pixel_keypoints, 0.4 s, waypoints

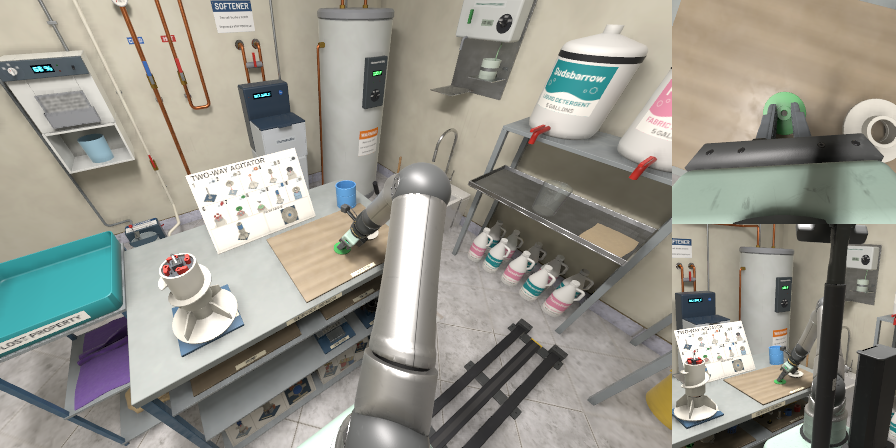R 25 78 1003, -43 45 78, 58 -53 62, 19. Base. Camera 737, 0 -76 -65

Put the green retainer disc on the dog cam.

R518498466501523474504518463
